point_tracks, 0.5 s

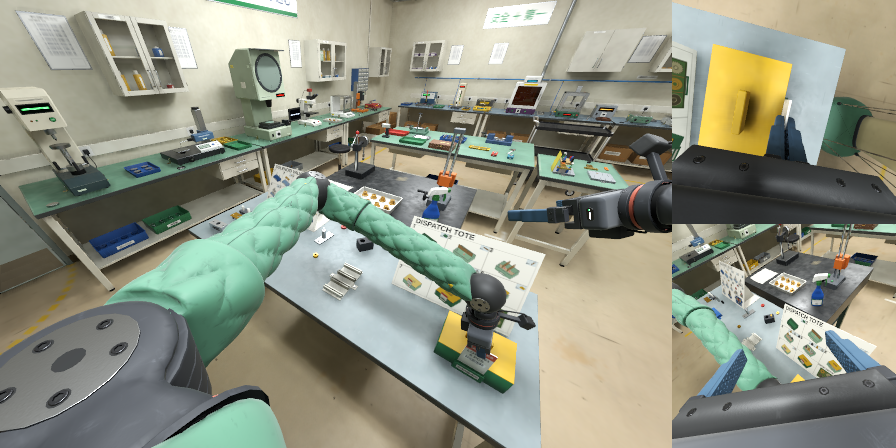R 401 -27 438, -19 -3 98, 97 -18 18, 110. L 391 342 601, 25 88 40, -59 46 -66, 2. Base. Camera 757, -1 -82 -57
0: (631.3, 206.4, 0.320)
1: (512.6, 215.0, 0.426)
2: (565.9, 203.7, 0.450)
10: (481.2, 318.7, 0.553)
11: (479.9, 354.0, 0.594)
12: (481.2, 347.0, 0.609)
base: (0.000, 0.000, 0.000)

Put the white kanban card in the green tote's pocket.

0: (631.2, 206.4, 0.320)
1: (512.6, 215.0, 0.426)
2: (565.9, 203.7, 0.450)
10: (479.3, 321.6, 0.561)
11: (478.2, 356.0, 0.602)
12: (479.4, 349.6, 0.615)
